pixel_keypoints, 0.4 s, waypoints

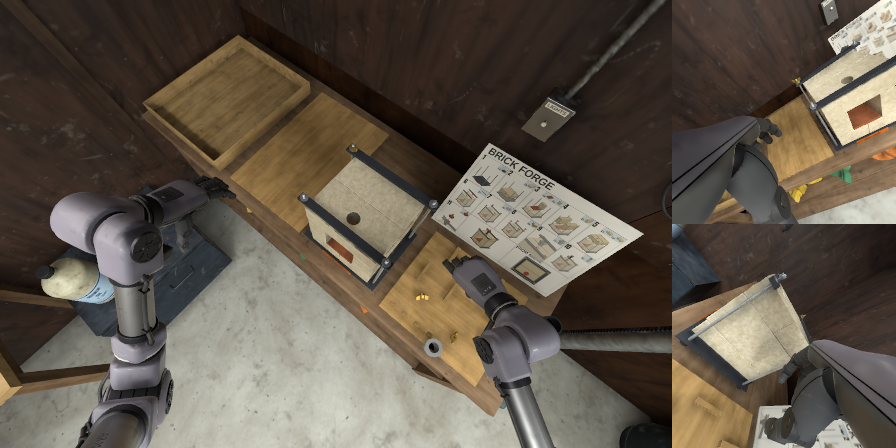R 305 118 731, 15 -9 98, -63 -78 3, 29, tips 15 16 124, 23 77 126, 5 43 74, -11 40 66, -27 37 60. L -271 -7 619, 0 36 93, -50 81 -32, 96, tips 15 25 117, 27 -118 116, 5 -119 117, -17 -119 114, -42 -113 95. Base. Head 0 68. Camera 934, 0 -37 -93

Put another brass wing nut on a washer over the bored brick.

R617637598611602580596590574t500500500m500500500r499500500l500500500 L344455500t500500500i500499499m500499501r500500500l500498499 B500500500
